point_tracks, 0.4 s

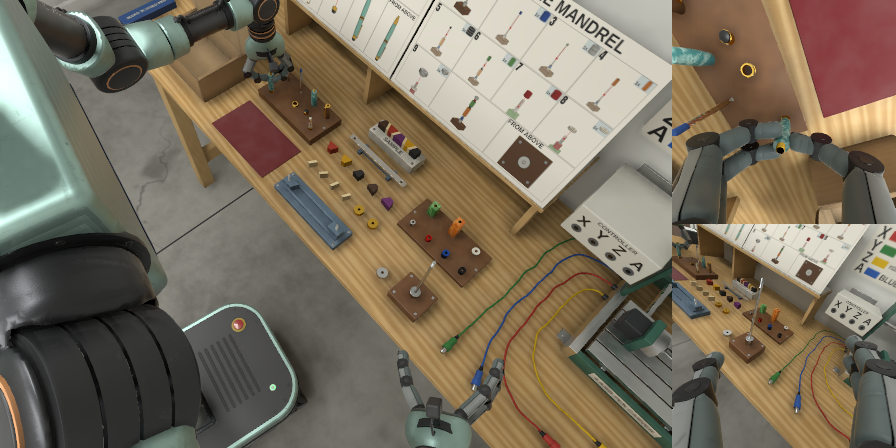R 178 223 715, 32 -61 72, 92 2 -40, 126, tips 0 -75 146, 12 74 147, -12 74 147. L -163 -361 1130, -2 39 92, -96 26 -13, 5, tips 0 12 129, 12 -10 130, -12 -9 130. Base. Camera 927, 4 -44 -90
0: (435.4, 437.0, 0.629)
1: (402.6, 358.2, 0.744)
2: (496.8, 371.3, 0.686)
3: (0.000, -0.075, 0.146)
4: (0.012, 0.074, 0.147)
5: (-0.012, 0.074, 0.147)
10: (263.3, 41.8, 1.020)
11: (264.8, 79.5, 1.129)
12: (274.4, 77.4, 1.132)
13: (0.000, 0.012, 0.129)
14: (0.012, -0.010, 0.130)
15: (-0.012, -0.009, 0.130)
base: (0.000, 0.000, 0.000)

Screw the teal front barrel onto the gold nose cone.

0: (435.3, 436.7, 0.629)
1: (402.6, 358.0, 0.744)
2: (496.7, 371.1, 0.686)
10: (262.7, 41.3, 1.020)
11: (265.1, 78.9, 1.129)
12: (273.1, 77.8, 1.131)
13: (0.000, 0.010, 0.128)
14: (0.012, -0.007, 0.129)
15: (-0.012, -0.008, 0.130)
